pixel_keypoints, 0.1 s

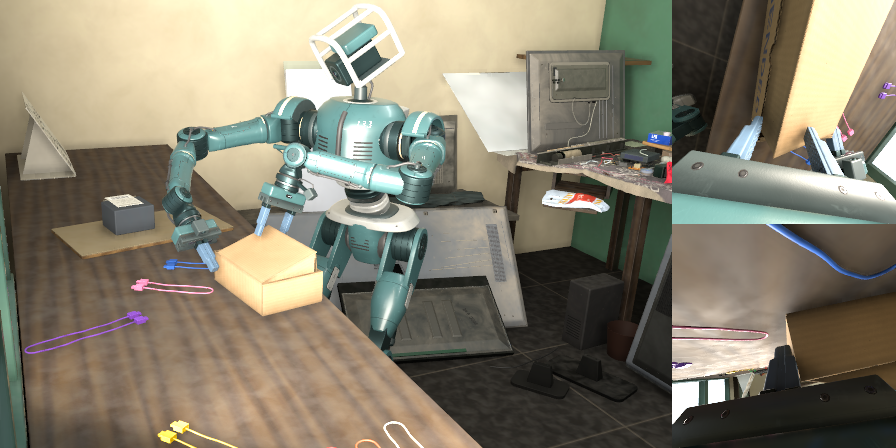R -303 103 1785, 51 78 -36, 76 -20 62, 0. L -167 24 1833, -34 94 9, -75 -21 -63, 58. Base. Camera 1516, 3 -95 -31

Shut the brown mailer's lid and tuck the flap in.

R356504500373563499382559501 L446445497419511499452515506 B500500500
